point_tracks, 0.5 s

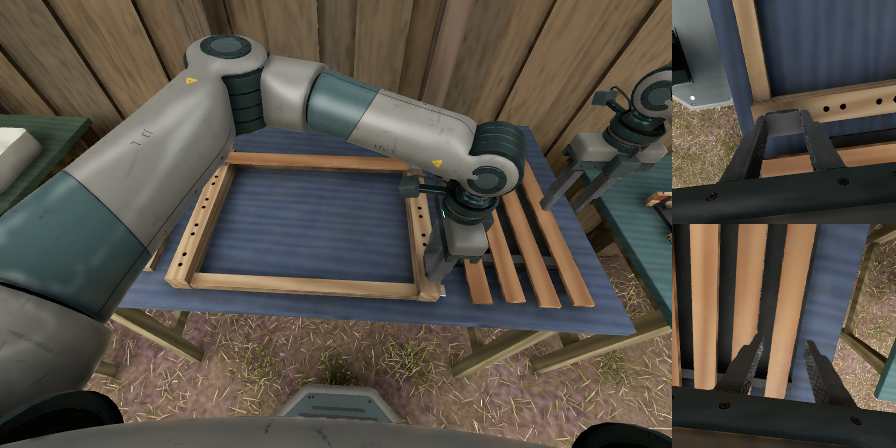R 483 -43 634, 0 58 81, 100 4 -3, 55. L 186 75 566, 0 59 81, 6 -81 59, 44. Base. Head 3 54. Camera 574, 0 -59 -81
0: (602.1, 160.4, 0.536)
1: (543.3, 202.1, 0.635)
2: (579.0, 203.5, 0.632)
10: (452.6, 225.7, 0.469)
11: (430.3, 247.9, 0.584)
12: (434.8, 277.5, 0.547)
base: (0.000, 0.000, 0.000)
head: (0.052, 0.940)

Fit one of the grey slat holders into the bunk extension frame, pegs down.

0: (602.0, 160.4, 0.536)
1: (543.2, 202.1, 0.635)
2: (578.9, 203.4, 0.633)
10: (451.1, 225.1, 0.470)
11: (429.4, 249.5, 0.582)
12: (433.2, 274.5, 0.551)
